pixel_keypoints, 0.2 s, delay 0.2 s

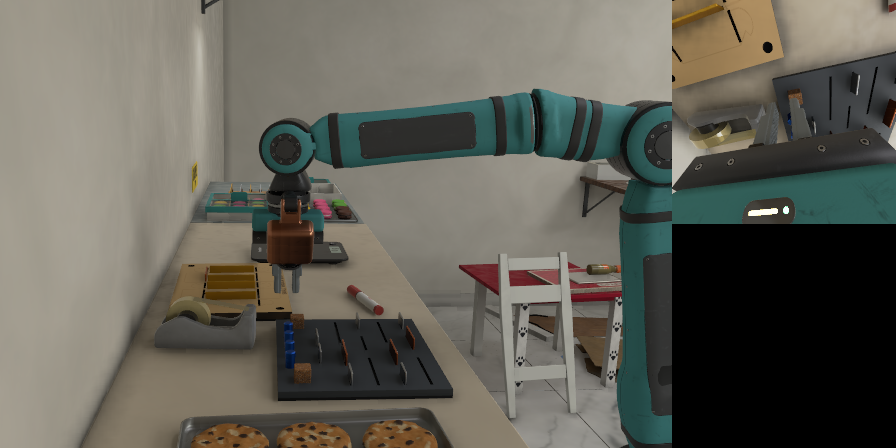R -80 98 1099, -3 98 21, 99 1 12, 18. Base. Camera 404, 3 -98 -20

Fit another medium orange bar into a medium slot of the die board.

R495503407480622408506622408 B500500500
